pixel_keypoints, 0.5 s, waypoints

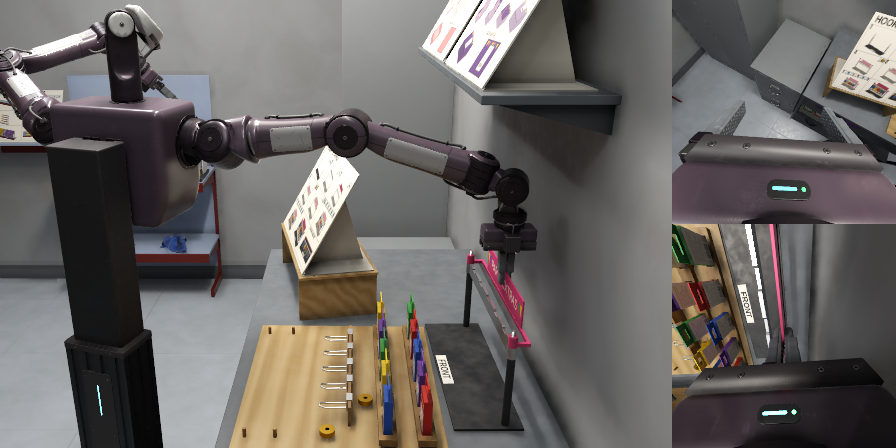R 368 118 1435, 0 94 33, 100 -1 0, 2. L -517 -398 2081, 63 58 52, 42 30 -85, 110. Base. Camera 827, 0 -94 -33

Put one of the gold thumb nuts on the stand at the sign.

R671502500656579499676579500 L308273500342316500333308500 B500500500
